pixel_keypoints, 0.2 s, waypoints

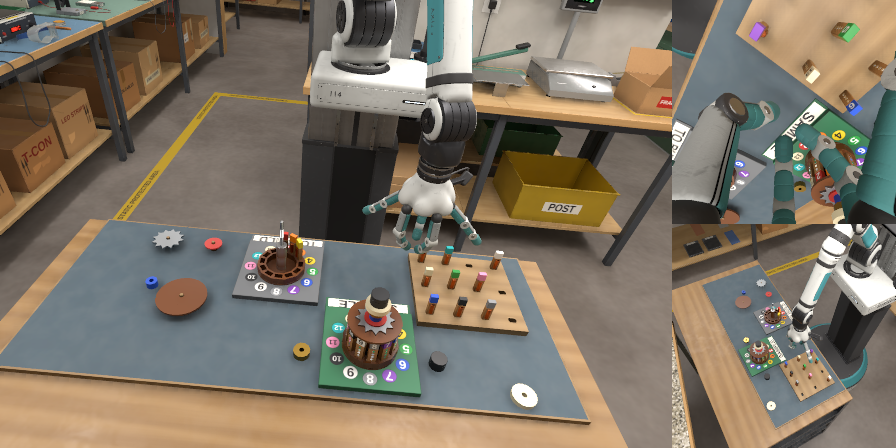R 155 32 814, -10 79 61, -34 55 -76, 23, tips 0 -20 147, 113 -37 129, 11 15 147, -12 16 147, -111 -36 131. Base. Camera 639, 8 -79 -60

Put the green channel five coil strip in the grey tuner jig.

R620465509604528512605551505t500500500i500500500m501501500r500501500l499500498 B500500500
